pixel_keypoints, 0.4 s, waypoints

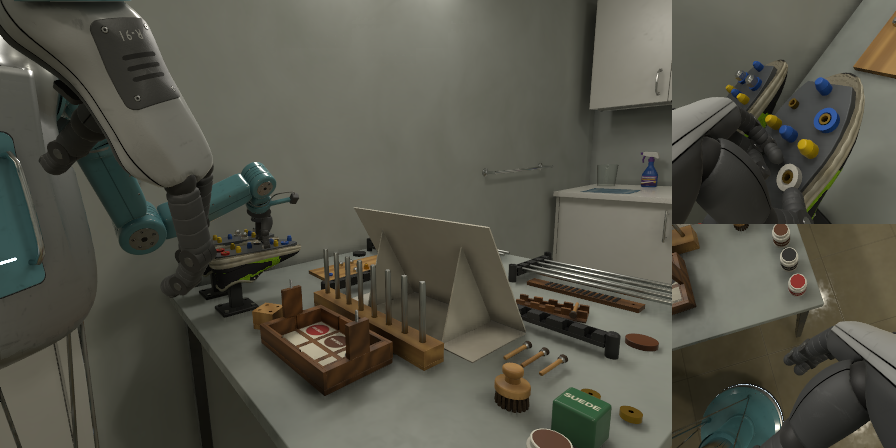R -151 -5 268, -55 58 60, 74 67 4, 96, tips 15 -12 123, 21 106 124, 4 106 125. L -196 67 1059, 5 98 19, 31 16 -94, 17, tips 17 -25 107, 17 -69 108, 7 -44 74. Base. Camera 416, -4 -98 -18

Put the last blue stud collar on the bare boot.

R336281500t500500500i500500500 L427423512429489508432485517t500501500i500499500m500500500 B500500500
